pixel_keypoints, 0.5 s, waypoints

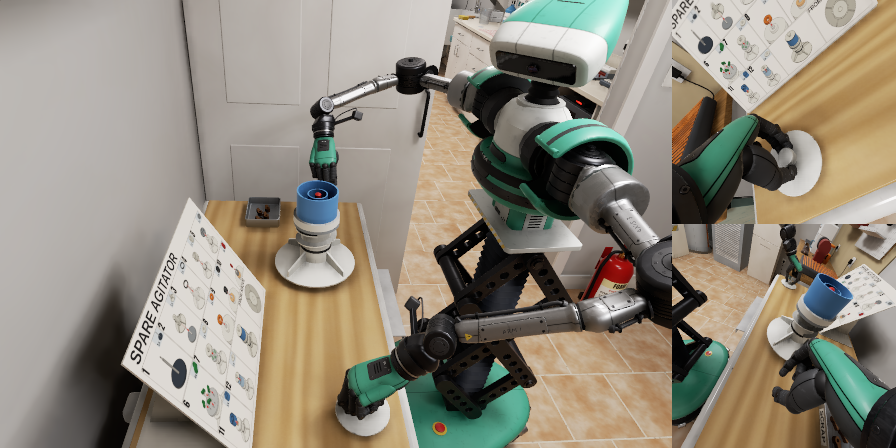R -6 -114 1271, 15 83 53, -9 55 -83, 8, tips 15 30 124, 15 63 125, 6 43 74, -10 40 66, -22 39 60. L 50 332 801, -6 84 55, 99 1 10, 20, tips 15 -27 125, 24 -63 126, 6 -61 126, -10 -40 66, -21 -39 59. Base. Camera 751, 6 -83 -56

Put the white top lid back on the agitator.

R490383500497436503497445497t500500500i499500500m500500500r500500500l500500500 L534692485534758485521758487t501483495i499507497m500509496r500500495l501499495
